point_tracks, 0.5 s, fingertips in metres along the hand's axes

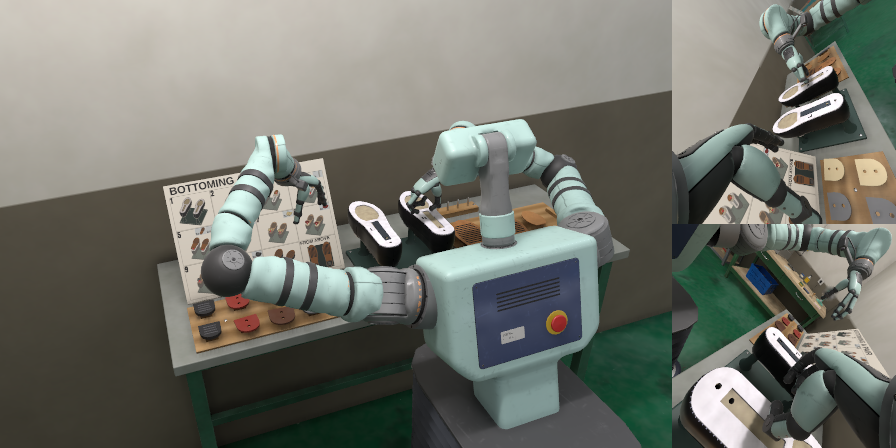R 221 -28 1484, 2 86 52, -94 19 -27, 15, tips 14 20 91, 14 59 92, 5 36 62. L -60 -30 1360, 4 86 51, -58 44 -69, 81, tips 13 10 103, 18 -89 104, 3 -90 105. Base. Camera 913, -4 -86 -51
0: (425.6, 168.5, 1.422)
1: (429.3, 210.5, 1.488)
2: (416.6, 213.0, 1.479)
3 thumb: (0.014, 0.020, 0.091)
4 index: (0.014, 0.059, 0.092)
5 middle: (0.005, 0.036, 0.062)
10: (305.5, 162.2, 1.299)
11: (295.3, 219.2, 1.325)
12: (321.9, 200.8, 1.394)
13 thumb: (0.013, 0.010, 0.103)
14 index: (0.018, -0.089, 0.104)
15 middle: (0.003, -0.090, 0.105)
base: (0.000, 0.000, 0.000)

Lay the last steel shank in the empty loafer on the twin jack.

0: (470.0, 164.0, 1.452)
1: (472.3, 205.3, 1.518)
2: (460.0, 207.9, 1.509)
3 thumb: (0.013, 0.019, 0.091)
4 index: (0.013, 0.059, 0.092)
10: (305.6, 162.2, 1.298)
11: (295.3, 219.2, 1.325)
12: (321.9, 200.9, 1.394)
